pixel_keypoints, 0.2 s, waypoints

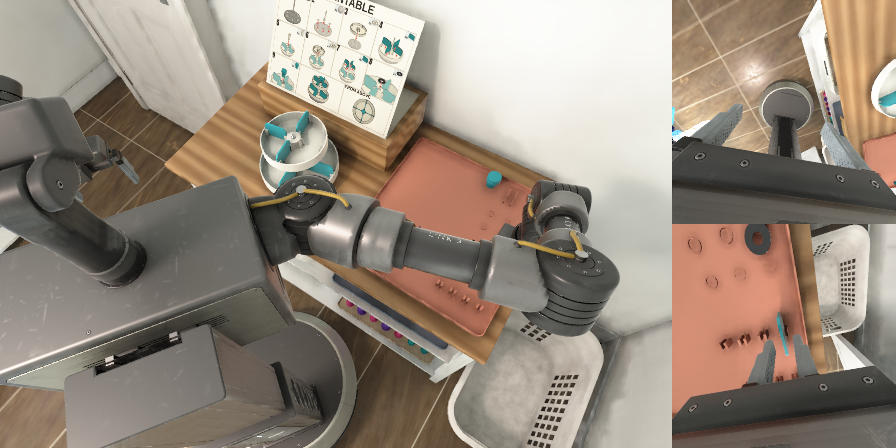R 415 94 969, 6 45 89, 81 49 -30, 26. L -488 -79 850, 6 45 89, 93 -34 11, 110. Base. Camera 1003, -6 -45 -89

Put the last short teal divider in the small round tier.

R683531516657553515675566515 L234391500 B500500500
